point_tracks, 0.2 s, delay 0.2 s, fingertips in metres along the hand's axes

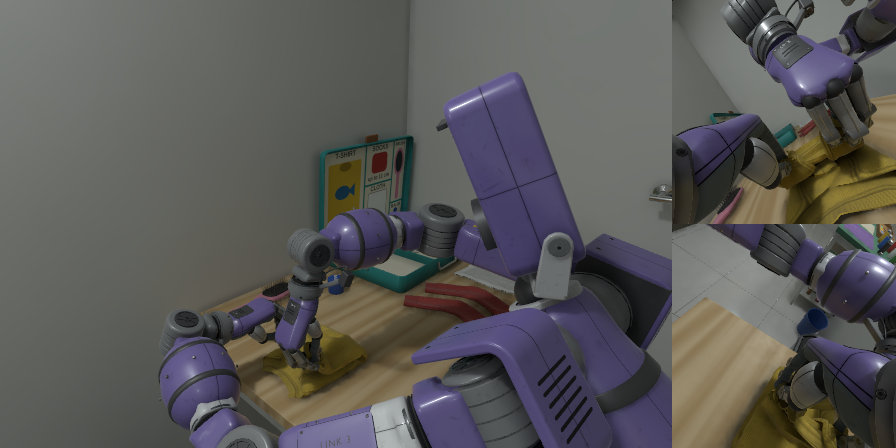R -40 262 826, 34 76 56, -67 61 -43, 0, tips 15 48 121, 23 56 126, 4 56 126, -13 49 122. L -111 237 903, 48 60 64, -57 77 -29, 0, tips 17 -47 120, 16 -60 125, 4 -55 124, -13 -53 122. Base. Camera 581, -2 -94 -33
0: (289.9, 319.0, 0.759)
1: (318.0, 354.3, 0.830)
2: (310.9, 362.0, 0.822)
3 thumb: (0.015, 0.048, 0.121)
4 index: (0.023, 0.056, 0.126)
5 middle: (0.004, 0.056, 0.126)
6 ring: (-0.013, 0.049, 0.122)
10: (248.2, 308.0, 0.826)
11: (279.7, 338.6, 0.900)
12: (285.5, 330.6, 0.906)
13 thumb: (0.017, -0.047, 0.120)
14 index: (0.016, -0.060, 0.125)
15 middle: (0.004, -0.055, 0.124)
16 ring: (-0.013, -0.053, 0.122)
base: (0.000, 0.000, 0.000)

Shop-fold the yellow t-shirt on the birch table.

0: (287.3, 325.0, 0.758)
1: (315.6, 359.7, 0.830)
2: (308.5, 367.5, 0.821)
3 thumb: (0.019, 0.074, 0.106)
4 index: (0.020, 0.034, 0.115)
5 middle: (0.005, 0.043, 0.119)
10: (245.8, 313.3, 0.825)
11: (277.5, 343.6, 0.900)
12: (283.3, 335.6, 0.906)
13 thumb: (0.019, -0.070, 0.107)
14 index: (0.020, -0.037, 0.115)
15 middle: (0.005, -0.047, 0.120)
